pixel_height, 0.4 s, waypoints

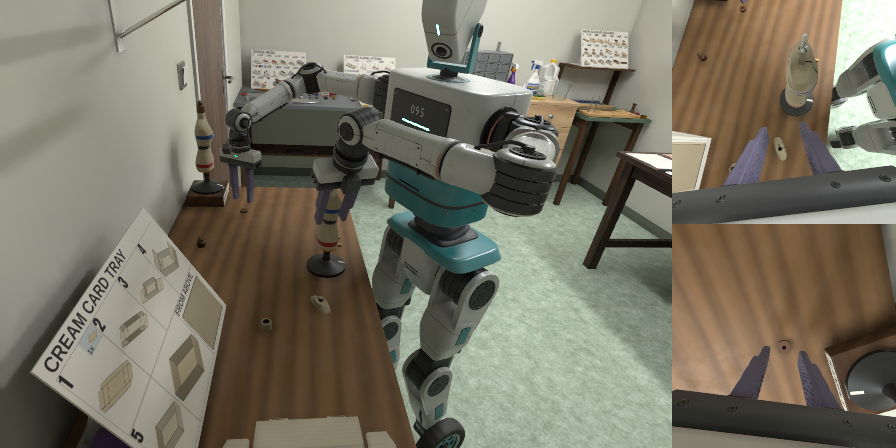R -274 611 1261, 1 100 0, -92 1 40, 45. L 18 446 845, -15 92 36, 92 0 39, 50. Base. Camera 667, 3 48 88, 100 -7 0

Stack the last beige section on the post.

R242197051500500501500 L322279072500482500500 B500500500
